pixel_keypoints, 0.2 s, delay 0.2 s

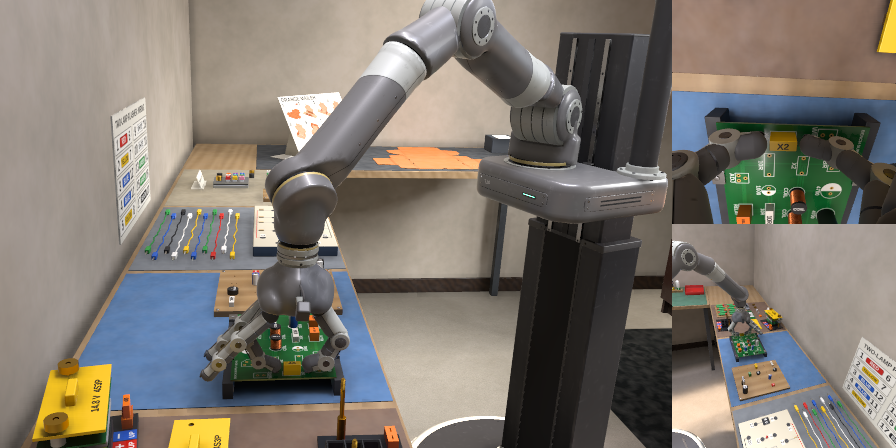R -68 221 968, -7 96 28, -99 -3 -13, 31, tips 0 -28 158, 30 122 159, 0 26 160, -30 121 160. Base. Camera 518, 3 -96 -29

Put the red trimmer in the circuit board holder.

R458573502467682501440682502t500505500i500502498m500495500r500503497 B500500500
